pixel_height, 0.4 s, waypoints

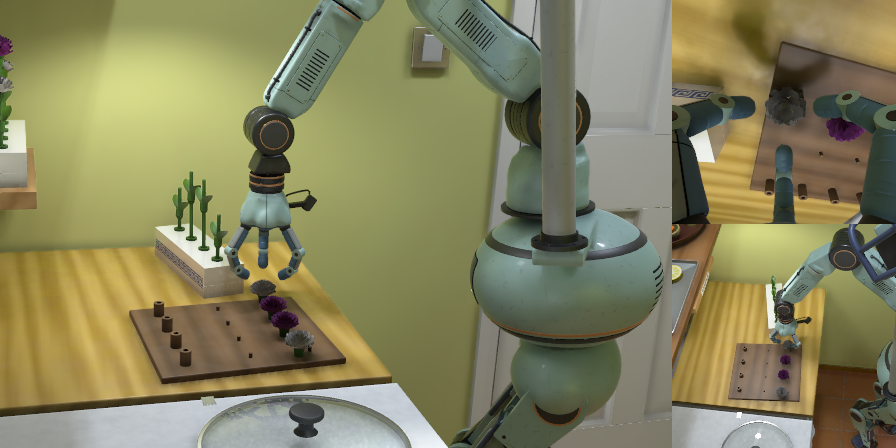R -93 593 1643, 0 100 0, 9 0 -100, 57, tips 0 -37 138, 32 18 138, -32 18 138. Base. Camera 661, 2 29 96, 100 -6 0

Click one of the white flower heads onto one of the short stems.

R264282049500500500499t500500500i500500500m500500500 B500500500
